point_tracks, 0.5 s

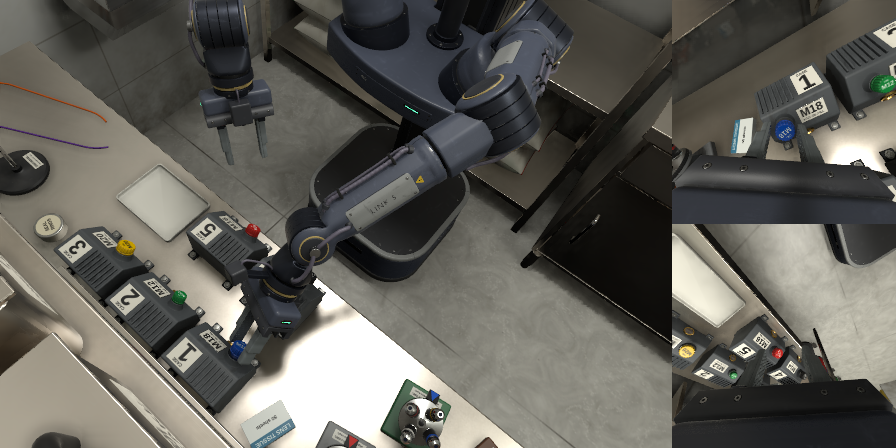R -160 -126 832, 4 76 65, 94 -26 24, 50. L -151 196 751, -51 80 32, -44 -56 70, 36. Camera 840, 8 -49 -87
0: (233.1, 88.6, 0.753)
1: (226.0, 156.5, 0.823)
2: (264.4, 148.0, 0.840)
10: (276.1, 288.8, 0.712)
11: (236.2, 332.3, 0.770)
12: (246.7, 358.4, 0.731)

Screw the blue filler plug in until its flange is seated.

0: (233.1, 88.5, 0.754)
1: (226.1, 156.5, 0.823)
2: (264.4, 147.9, 0.840)
10: (275.8, 288.5, 0.714)
11: (227.9, 333.7, 0.758)
12: (254.0, 355.9, 0.746)
